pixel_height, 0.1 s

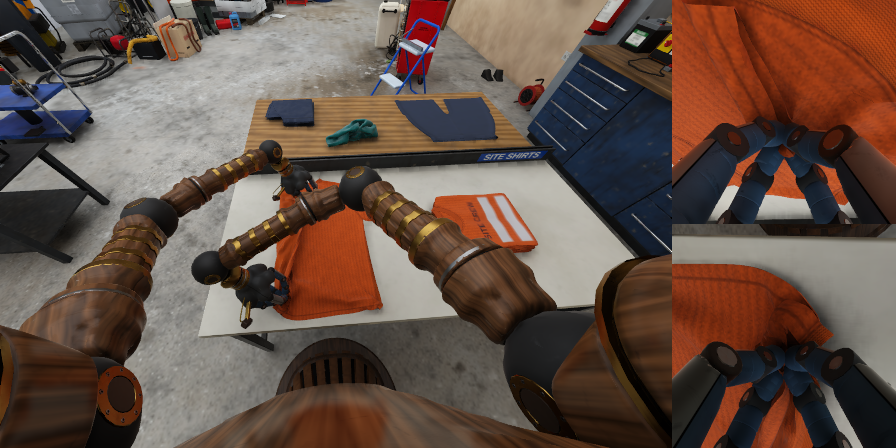R -186 767 237, 42 91 4, -71 30 63, 2, tips 0 -12 179, 12 2 181, 2 10 180, -14 0 179. L -113 762 675, 42 91 4, -90 42 -9, 2, tips 0 9 180, 11 1 180, -1 -13 180, -15 -1 180. Base. Head -5 55. Camera 805, 0 82 57, 100 0 0

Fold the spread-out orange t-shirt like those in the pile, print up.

R280294038500500500498t500530478i453498460m498458464r543501466 L310197043500500500498t500467475i456499461m501545462r546501462 B500500500 E499500
